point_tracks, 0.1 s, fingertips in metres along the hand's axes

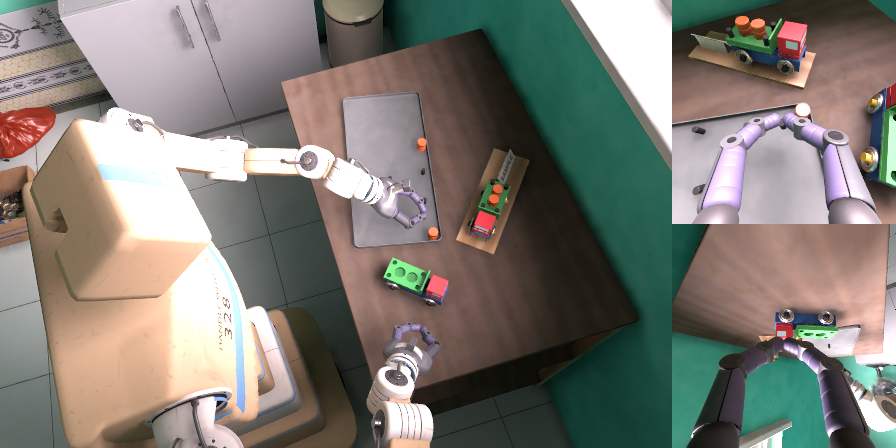R 169 215 1157, 34 -28 90, -91 -35 23, 0, tips 0 -8 145, 0 6 146. L 198 -25 1318, 78 30 55, -6 91 -41, 1, tips 0 7 144, 0 -11 145. Base. Camera 1257, -6 -43 -90
0: (405.0, 358.3, 1.049)
1: (423.2, 331.0, 1.154)
2: (413.9, 327.1, 1.159)
3 thumb: (0.000, -0.008, 0.145)
4 index: (0.000, 0.006, 0.146)
10: (382.7, 195.3, 1.252)
11: (420.6, 216.4, 1.314)
12: (420.6, 208.3, 1.323)
13 thumb: (0.000, 0.007, 0.144)
14 index: (0.000, -0.011, 0.145)
base: (0.000, 0.000, 0.000)

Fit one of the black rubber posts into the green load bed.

0: (405.0, 358.3, 1.049)
1: (423.2, 331.0, 1.154)
2: (414.0, 327.1, 1.159)
3 thumb: (0.000, -0.005, 0.144)
4 index: (0.000, 0.002, 0.145)
10: (372.9, 202.3, 1.225)
11: (412.3, 226.4, 1.282)
12: (413.5, 218.3, 1.289)
13 thumb: (0.000, -0.020, 0.126)
14 index: (0.000, 0.031, 0.115)
